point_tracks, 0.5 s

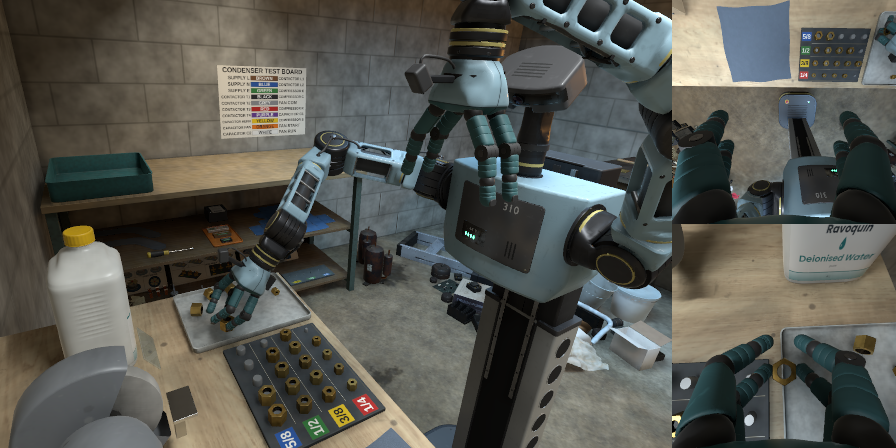R -236 189 830, -60 80 0, -48 -36 80, 20, tips 19 -18 131, 19 18 131, -19 21 132, -19 -20 132. L 146 -58 494, -5 92 38, -52 -35 78, 112, tips 19 66 131, 19 -66 131, -19 -66 131, -19 66 131. Base. Camera 581, 5 -92 -38
0: (255.2, 267.8, 0.830)
1: (223.0, 319.9, 0.814)
2: (218.0, 309.3, 0.846)
3: (0.019, -0.018, 0.131)
4: (0.019, 0.018, 0.131)
5: (-0.019, 0.021, 0.132)
6: (-0.019, -0.020, 0.132)
10: (471.2, 71.2, 0.448)
11: (417.5, 163.0, 0.545)
12: (498.6, 191.2, 0.442)
13: (0.019, 0.066, 0.131)
14: (0.019, -0.066, 0.131)
15: (-0.019, -0.066, 0.131)
16: (-0.019, 0.066, 0.131)
base: (0.000, 0.000, 0.000)

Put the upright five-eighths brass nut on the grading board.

0: (270.6, 284.5, 0.774)
1: (247.7, 347.6, 0.741)
2: (233.6, 337.9, 0.764)
3: (0.019, -0.019, 0.131)
4: (0.019, 0.019, 0.131)
5: (-0.019, 0.016, 0.131)
6: (-0.019, -0.016, 0.131)
10: (470.9, 71.5, 0.447)
11: (417.3, 163.2, 0.545)
12: (498.4, 191.5, 0.442)
